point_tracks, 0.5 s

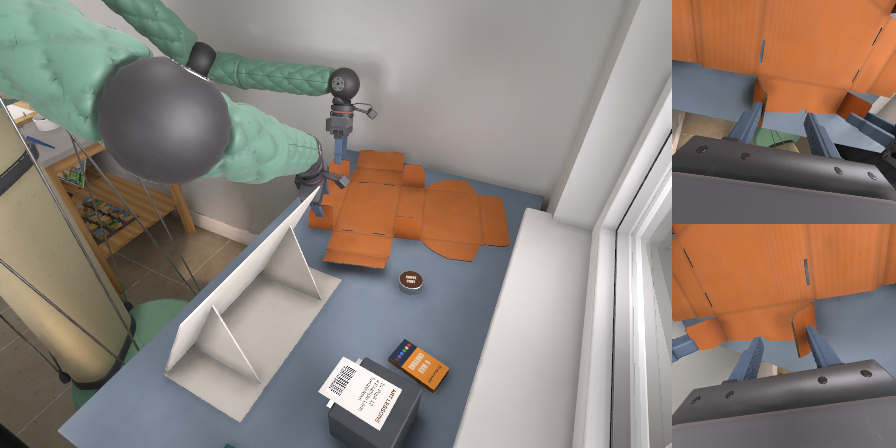R -36 -59 1050, 17 47 87, -18 88 -44, 60. L 13 -195 1176, -5 94 33, -20 31 -93, 60. Base. Camera 700, -4 -77 -64
0: (311.1, 175.0, 0.946)
1: (324.3, 188.1, 1.067)
2: (318.3, 213.9, 1.033)
10: (341.5, 115.7, 1.137)
11: (336.8, 159.5, 1.139)
12: (341.8, 155.3, 1.213)
base: (0.000, 0.000, 0.000)

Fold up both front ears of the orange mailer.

0: (308.9, 174.1, 0.945)
1: (322.5, 187.2, 1.066)
2: (316.5, 212.9, 1.032)
10: (339.4, 115.1, 1.134)
11: (334.7, 158.9, 1.137)
12: (339.8, 155.1, 1.208)
base: (0.000, 0.000, 0.001)
